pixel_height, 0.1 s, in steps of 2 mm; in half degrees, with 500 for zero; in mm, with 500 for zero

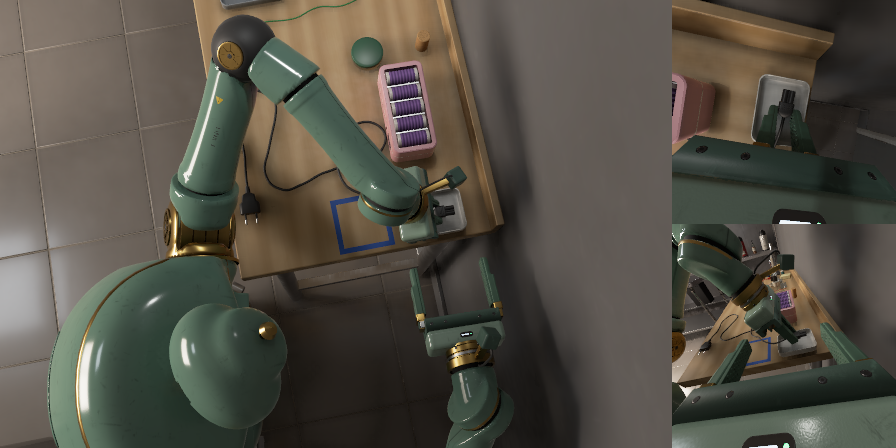R 172 1171 157, -15 23 96, 99 -1 16, 97. L 161 1262 269, 42 90 7, 15 1 -99, 19. Camera 2154, 0 98 19, 100 0 0

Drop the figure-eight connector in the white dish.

R449272492500500500500 L432212446500500500482
